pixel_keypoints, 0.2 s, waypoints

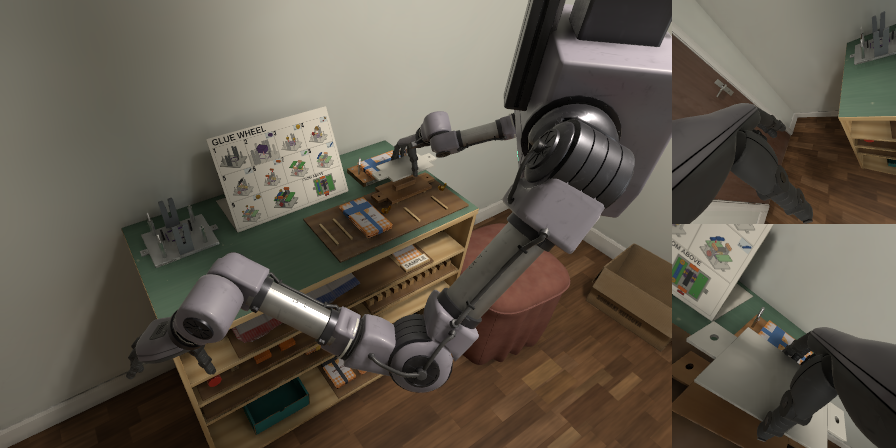R 238 -202 1542, 0 76 65, -53 -55 65, 95, tips 15 -8 124, 26 103 125, 5 101 125, -16 101 122, -38 95 107. L -275 240 786, -1 76 65, 96 18 -19, 96, tips 15 12 123, 26 -105 124, 5 -106 125, -16 -106 122, -40 -102 103. Base. Camera 954, 1 -76 -65

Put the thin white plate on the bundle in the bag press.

R563350519568406523551386515t501521503i499490502m500494500r500496501l500502500 L327639500 B500500500
